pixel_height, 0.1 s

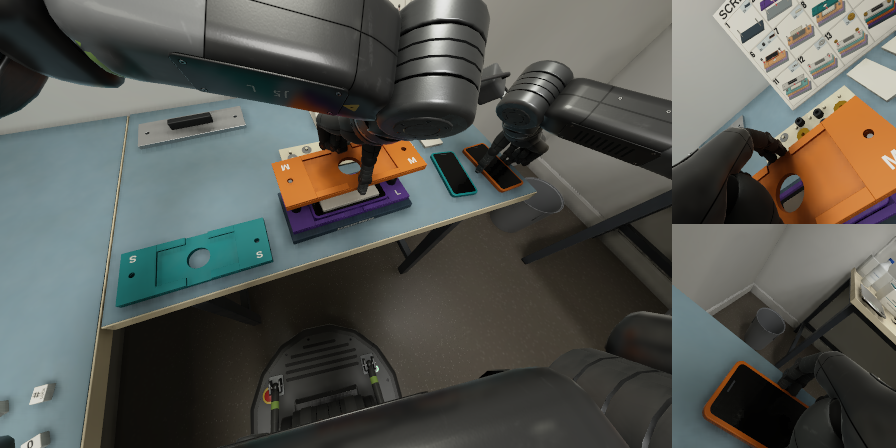R 404 388 395, 1 100 0, 92 -1 38, 65, tips 15 5 124, 23 84 125, 6 85 125, -10 41 56, -22 41 51. L 36 282 276, -5 100 0, 37 2 -93, 89, tips 15 6 124, 24 -98 125, 6 -99 125, -10 -43 56, -22 -42 51. Base. Camera 402, 4 87 49, 100 -4 0

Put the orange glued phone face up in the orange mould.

R494163012500500499485t501524498i499491499m499491499r500502499l500500500 L349163119500500500485t502485502i499512501m500504500r500500500l500500500 B500500500
